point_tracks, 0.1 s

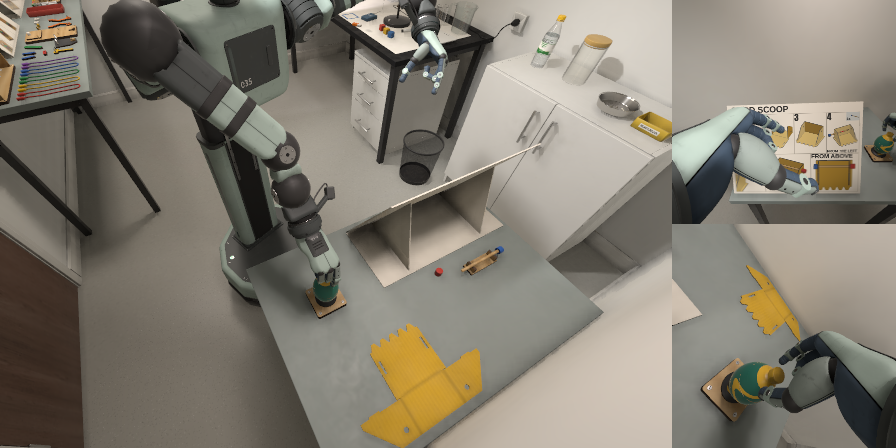R -22 104 650, -3 62 79, 56 66 -50, 23, tips 14 15 104, 13 66 105, 6 37 58, -9 35 54. L 192 -324 709, -45 87 21, -78 -50 38, 48, tips 12 2 105, 12 -81 105, 5 -36 62, -9 -33 55. Base. Camera 701, 2 -61 -79
0: (324.8, 239.7, 0.555)
1: (319.4, 264.8, 0.661)
2: (330.4, 280.0, 0.639)
3: (0.014, 0.015, 0.104)
4: (0.013, 0.066, 0.105)
5: (0.006, 0.037, 0.058)
6: (-0.009, 0.035, 0.054)
10: (445.4, 30.7, 0.684)
11: (405.2, 77.8, 0.722)
12: (431.3, 87.4, 0.696)
13: (0.012, 0.002, 0.105)
14: (0.012, -0.081, 0.105)
15: (0.005, -0.036, 0.062)
16: (-0.009, -0.033, 0.055)
base: (0.000, 0.000, 0.000)

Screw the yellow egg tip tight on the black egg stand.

0: (325.5, 240.0, 0.556)
1: (319.3, 264.2, 0.662)
2: (331.5, 281.0, 0.638)
3: (0.013, 0.012, 0.104)
4: (0.013, 0.067, 0.105)
5: (0.005, 0.037, 0.062)
6: (-0.009, 0.033, 0.055)
10: (445.9, 31.3, 0.685)
11: (405.5, 78.2, 0.722)
12: (431.9, 87.9, 0.696)
